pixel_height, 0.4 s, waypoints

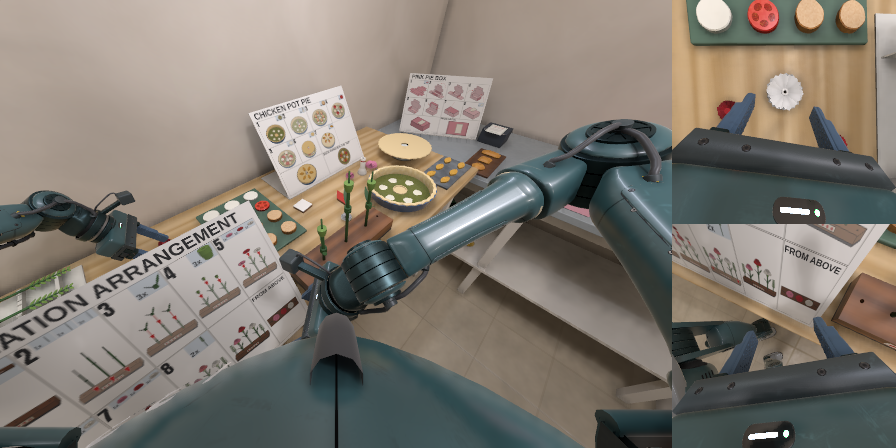R -59 414 162, -50 87 7, 13 -1 99, 79. L -452 469 365, 43 87 25, 50 0 -86, 77. Base. Head 0 46. Camera 534, 0 72 70, 100 0 0

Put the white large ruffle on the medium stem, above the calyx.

L184254019 B500500500
